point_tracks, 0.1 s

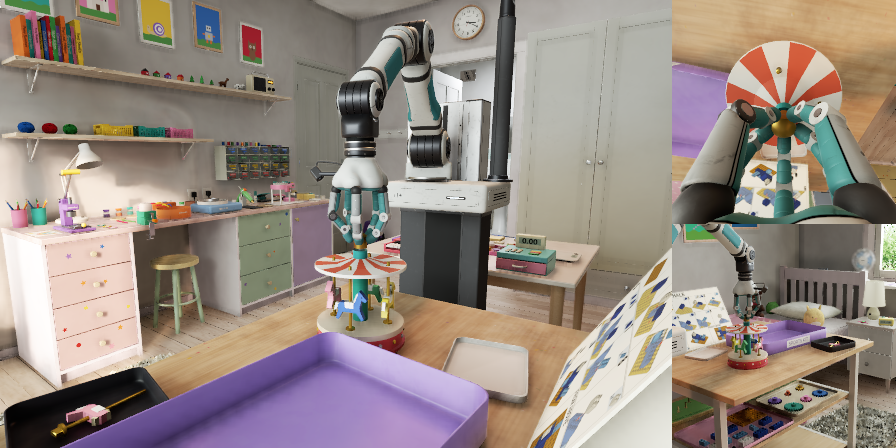R 47 22 805, 1 99 15, 99 -3 10, 23, tips 0 -19 146, 18 -6 147, 11 15 146, -11 16 146, -19 -6 146. Base. Camera 362, -1 -99 -16
0: (359.2, 171.8, 0.787)
1: (348.3, 234.8, 0.803)
2: (370.4, 234.1, 0.807)
3: (0.000, -0.019, 0.146)
4: (0.018, -0.006, 0.147)
5: (0.011, 0.015, 0.146)
6: (-0.011, 0.016, 0.146)
7: (-0.019, -0.006, 0.146)
base: (0.000, 0.000, 0.000)

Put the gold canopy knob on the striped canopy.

0: (359.3, 173.2, 0.786)
1: (352.3, 235.3, 0.811)
2: (366.3, 236.2, 0.801)
3: (0.000, -0.007, 0.139)
4: (-0.003, 0.003, 0.134)
5: (-0.002, -0.002, 0.134)
6: (0.001, -0.002, 0.134)
7: (0.002, 0.002, 0.134)
